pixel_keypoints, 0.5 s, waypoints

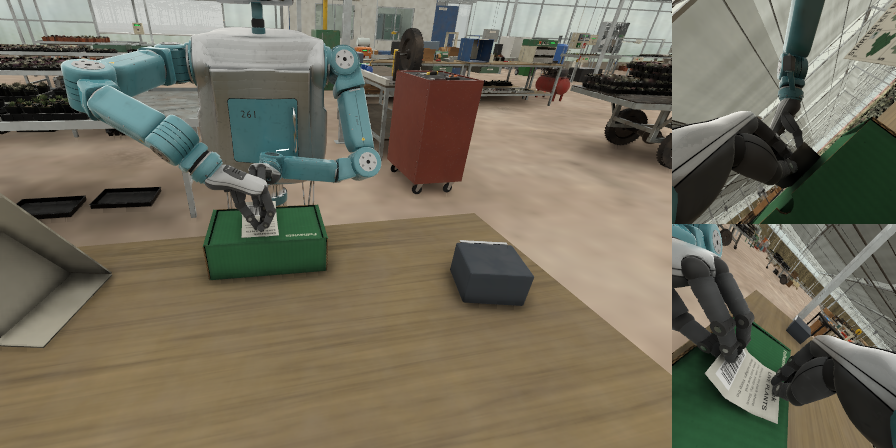R -161 -1 719, 14 86 49, 99 -11 -9, 0, tips 15 43 124, 22 52 126, 4 53 124. L -177 -48 789, 9 86 -50, -4 50 87, 0, tips 16 -40 124, 20 -51 125, 5 -49 125. Base. Camera 1287, 3 -87 -49

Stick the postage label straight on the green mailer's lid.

R408432518419511516428510516t502522489i498485492m500494497 L423407500t501485494i500511496m500508496 B500500500
